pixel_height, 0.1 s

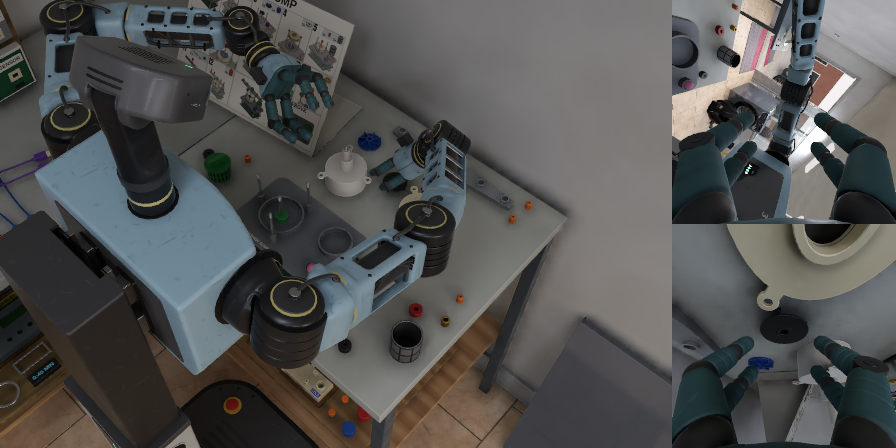R 116 1187 1015, -39 82 42, -72 0 -69, 62, tips 19 -39 131, 19 39 131, -19 38 131, -19 -38 131. L -49 901 884, 56 19 -81, 49 -86 13, 62, tips 19 39 131, 19 -39 131, -19 -39 131, -19 39 131. Base. Camera 1230, 0 81 59, 100 0 0

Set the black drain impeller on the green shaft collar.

R390172031500500500501t500500500i500500500m500500500r500500500 L308118329500500500501t500500500i500500500m500500500r500501500 B500500500
